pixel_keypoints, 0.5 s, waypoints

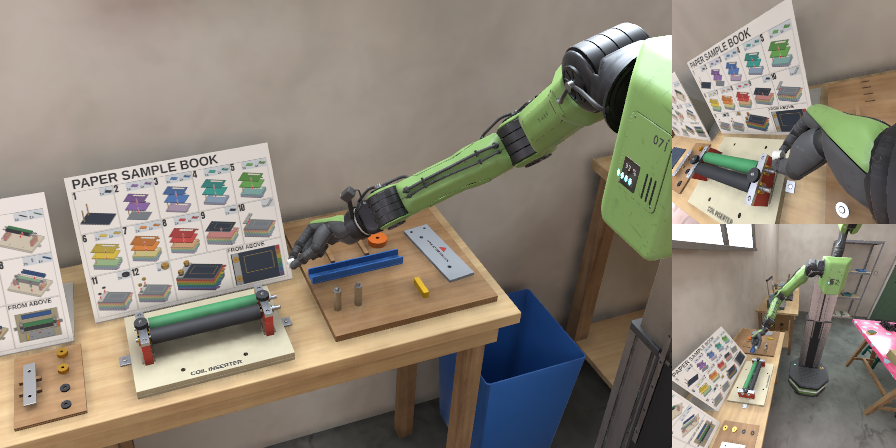R -82 75 1484, -67 74 -7, -39 -27 88, 3, tips 18 34 124, 16 60 126, 7 45 63, -10 43 56. Base. Camera 1052, -1 -81 -58

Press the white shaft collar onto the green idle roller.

R496502500451559496449558493t499520493i503480492m500500500r500500500 B500500500
